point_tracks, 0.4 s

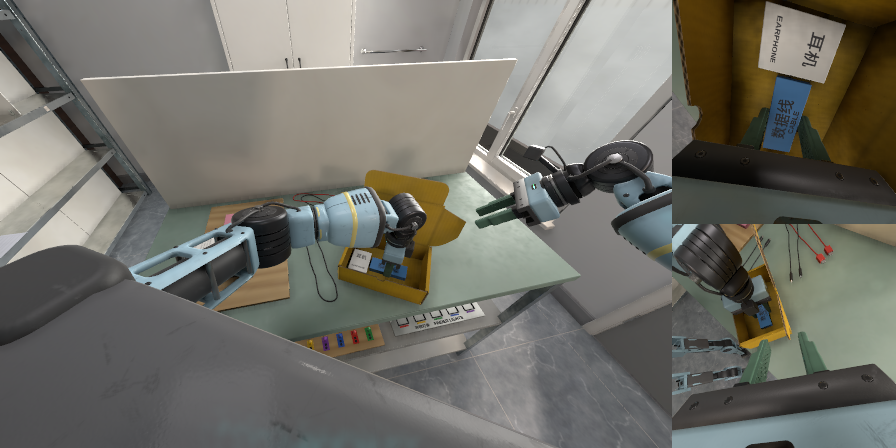R 340 -17 519, -59 36 73, 46 -59 66, 39. L 154 123 653, -1 70 71, 33 -67 67, 41. Base. Camera 1426, 0 -70 -71
0: (548.0, 192.0, 0.432)
1: (481.4, 223.3, 0.499)
2: (482.1, 208.7, 0.539)
10: (396.4, 238.0, 0.568)
11: (389.5, 257.0, 0.673)
12: (385.8, 273.6, 0.633)
base: (0.000, 0.000, 0.000)

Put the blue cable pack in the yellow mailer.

0: (547.9, 192.1, 0.432)
1: (481.4, 223.4, 0.499)
2: (482.1, 208.8, 0.539)
10: (396.3, 238.4, 0.569)
11: (389.9, 255.5, 0.679)
12: (385.3, 275.9, 0.629)
